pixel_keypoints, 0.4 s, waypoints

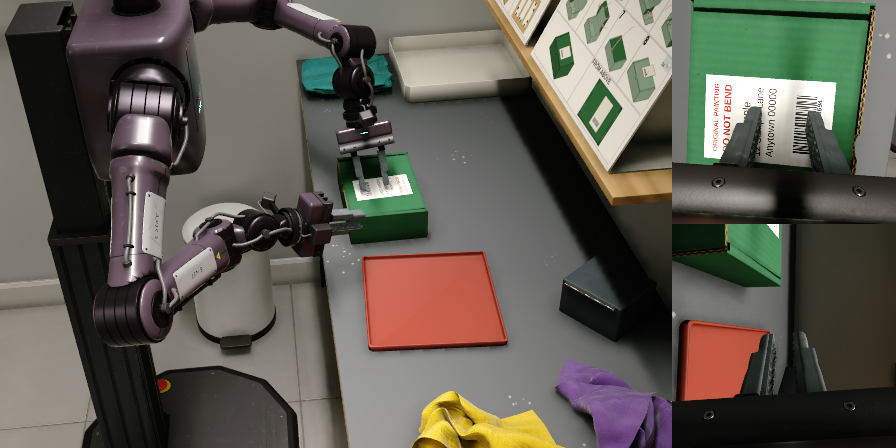R 38 -6 1672, 86 -8 51, 19 -87 -46, 14. L 78 -87 1843, 21 94 26, -98 21 1, 37. Base. Camera 1870, -4 -82 -57

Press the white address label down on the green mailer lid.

R464501501518505500522481500 L530353502522442501552436503 B500500500
